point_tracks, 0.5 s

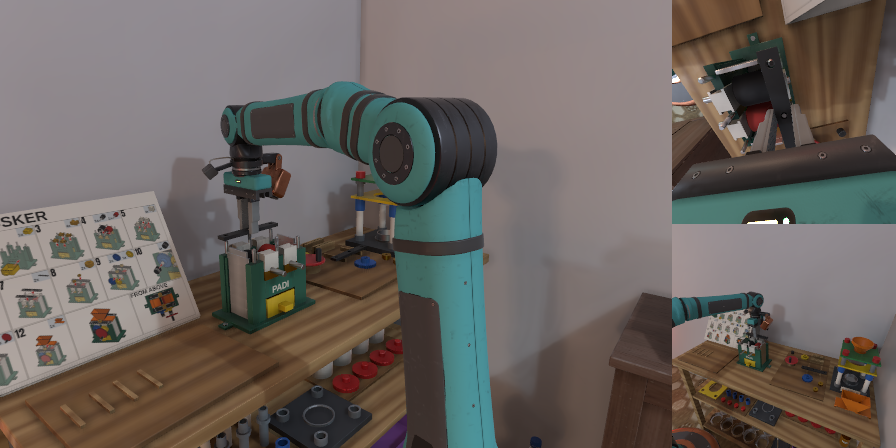R -195 7 1041, -1 96 26, -77 -18 62, 21. Base. Camera 464, 0 -97 -26
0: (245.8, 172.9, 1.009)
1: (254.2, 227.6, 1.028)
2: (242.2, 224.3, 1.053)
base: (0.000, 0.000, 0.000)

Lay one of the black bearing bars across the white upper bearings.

0: (246.1, 176.5, 1.011)
1: (251.2, 230.1, 1.037)
2: (245.4, 228.5, 1.049)
